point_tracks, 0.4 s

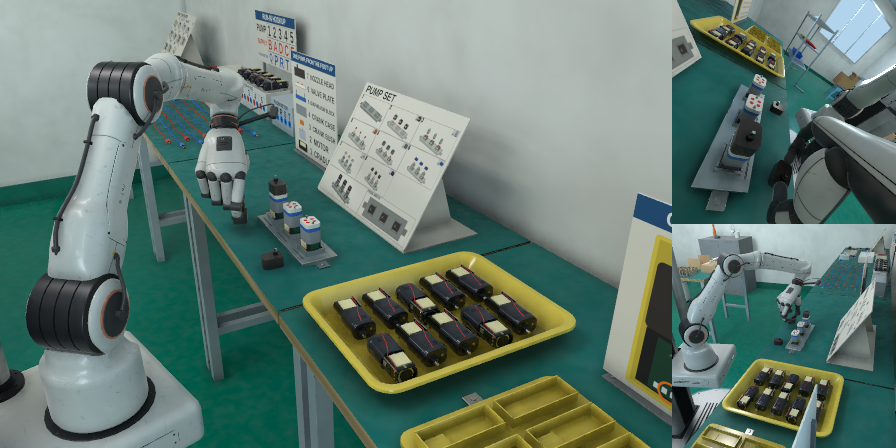R -221 -20 1378, 2 91 42, 8 42 -91, 19, tips 24 38 155, 24 95 156, 9 63 90, -14 58 81, -31 59 73. Base. Camera 585, -2 -91 -42
0: (233.0, 164.0, 1.328)
1: (238.3, 210.7, 1.396)
2: (237.2, 217.7, 1.360)
3: (0.024, 0.038, 0.155)
4: (0.024, 0.095, 0.156)
5: (0.009, 0.063, 0.090)
6: (-0.014, 0.058, 0.081)
7: (-0.031, 0.059, 0.073)
base: (0.000, 0.000, 0.000)

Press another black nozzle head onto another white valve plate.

0: (248.9, 146.9, 1.260)
1: (252.7, 197.9, 1.323)
2: (253.6, 202.3, 1.301)
3: (0.026, 0.059, 0.147)
4: (0.027, 0.075, 0.147)
5: (0.009, 0.064, 0.089)
6: (-0.014, 0.060, 0.079)
7: (-0.030, 0.059, 0.072)
